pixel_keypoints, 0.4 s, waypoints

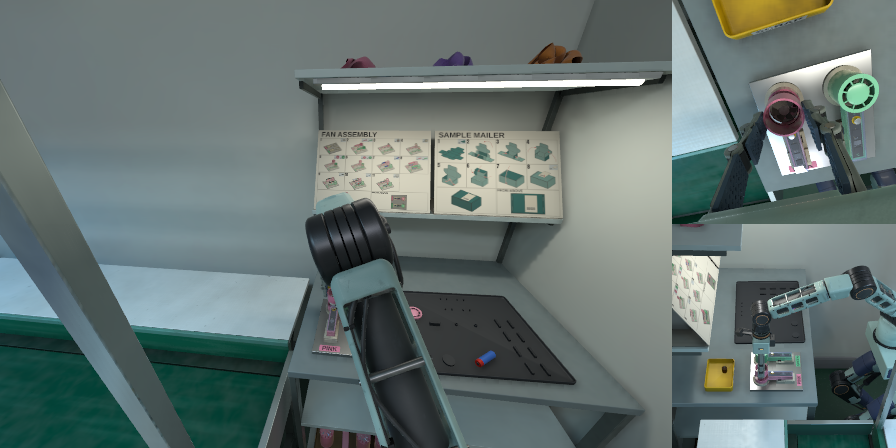R -2 221 746, 0 91 42, 99 5 -9, 50. Camera 605, 0 -91 -42

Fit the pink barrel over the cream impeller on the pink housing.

R498554503490598502507599503
